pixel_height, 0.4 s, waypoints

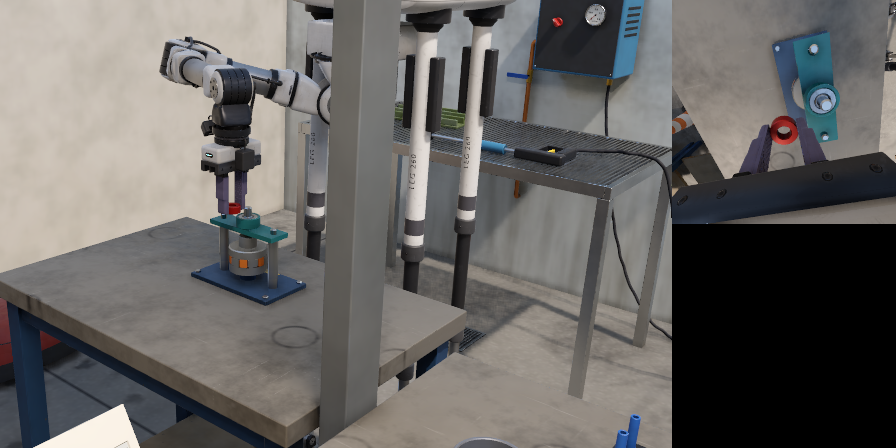R -180 469 1432, -1 100 0, 62 1 78, 32. Base. Camera 651, 1 33 94, 100 -4 0

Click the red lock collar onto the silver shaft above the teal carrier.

R246194186501500499490
